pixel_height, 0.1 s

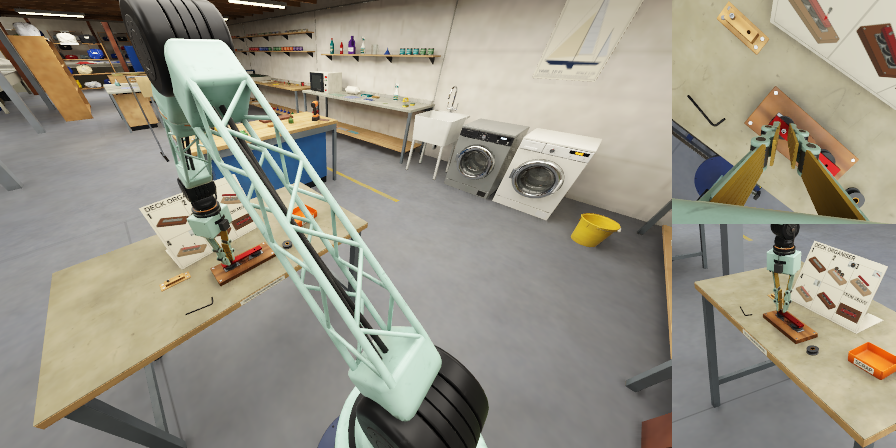R -458 692 659, 0 100 0, 26 0 97, 17. Base. Camera 769, 0 61 79, 100 0 0

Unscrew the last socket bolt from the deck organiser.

R227257076500499500483 B500500500
